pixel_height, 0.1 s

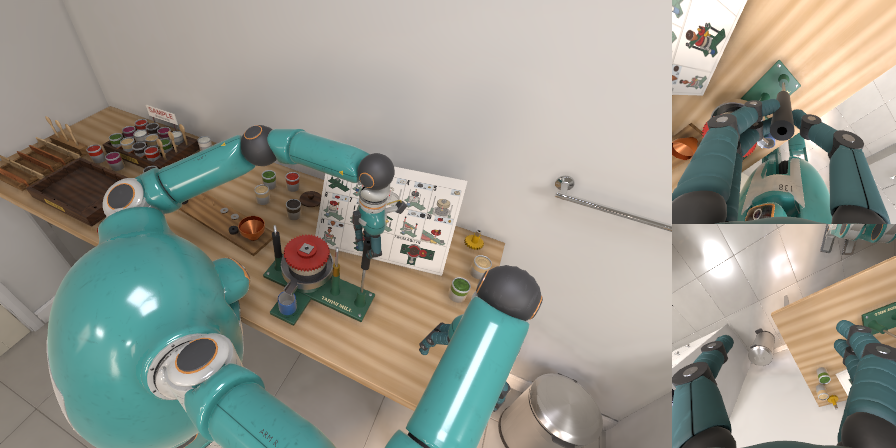R 227 618 263, 1 100 0, -66 0 75, 115, tips 0 -67 146, 12 65 147, -12 66 147. L 96 675 584, 2 100 1, 31 1 -95, 10, tips 0 15 145, 12 -13 146, -12 -12 146. Base. Camera 926, 2 71 70, 100 -3 0

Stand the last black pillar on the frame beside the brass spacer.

R458371308500500500499t500500500i500500500m500500500 L366253232500500500490t500486494i500513495m500509497
